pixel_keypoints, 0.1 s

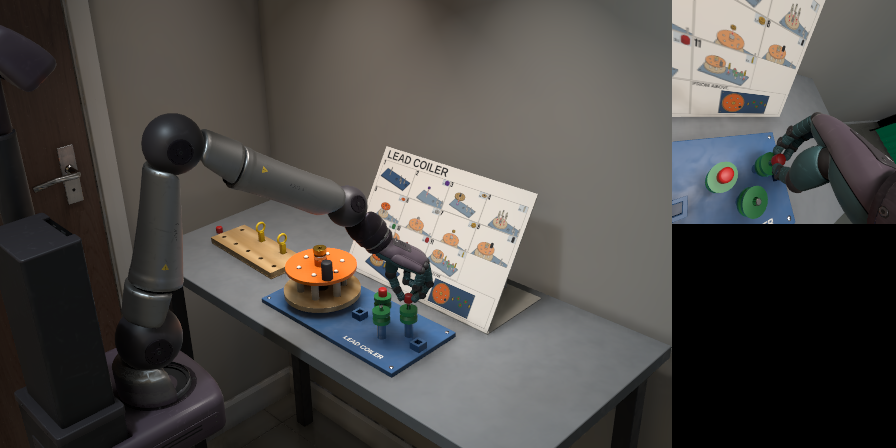R 143 138 1578, 5 90 44, 100 -6 2, 9, tips 15 34 124, 24 58 125, 6 58 125, -10 43 56, -22 42 51. Base. Camera 1733, -5 -90 -44

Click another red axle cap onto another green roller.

R570526502565607502575605502t502513496i498493498m499494498r500500500l501499501 B500500500
